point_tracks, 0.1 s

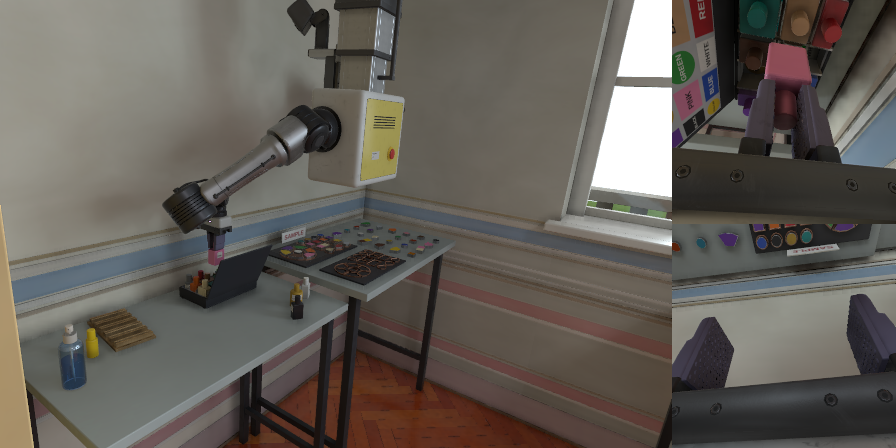R -13 -408 1724, -7 96 26, -52 19 -84, 94. L -401 69 1405, -7 96 27, -83 -20 51, 17. Base. Camera 1476, 7 -96 -26
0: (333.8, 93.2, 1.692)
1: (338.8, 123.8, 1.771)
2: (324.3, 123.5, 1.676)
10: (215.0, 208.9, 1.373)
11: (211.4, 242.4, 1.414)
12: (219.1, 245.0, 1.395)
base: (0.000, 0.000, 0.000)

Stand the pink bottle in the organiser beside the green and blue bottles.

0: (333.9, 93.2, 1.692)
1: (338.8, 123.8, 1.771)
2: (324.3, 123.5, 1.676)
10: (224.8, 211.7, 1.423)
11: (222.7, 244.5, 1.460)
12: (226.9, 245.9, 1.449)
